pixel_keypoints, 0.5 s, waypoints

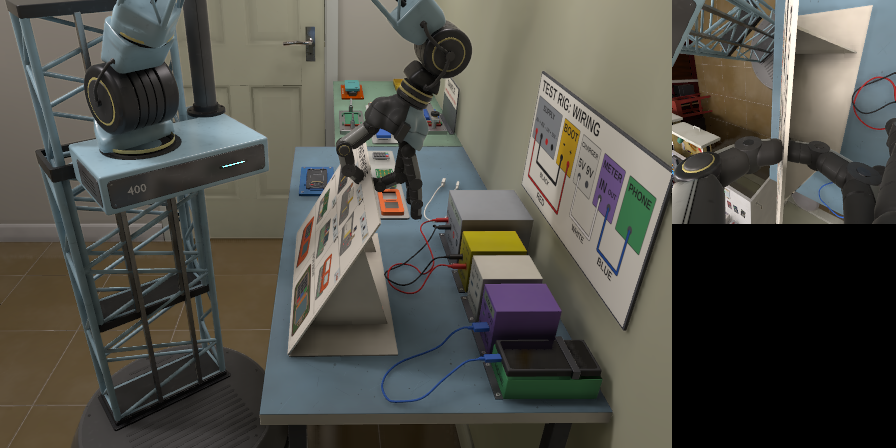R 46 -77 1057, -47 78 42, 88 40 25, 0, tips 0 -11 157, 30 116 164, 0 9 159, -30 115 164. Base. Camera 683, 1 -87 -49

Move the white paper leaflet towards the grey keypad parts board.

R541334508504411507515419508t500513491i500484510m500479486r500485510 B500500500
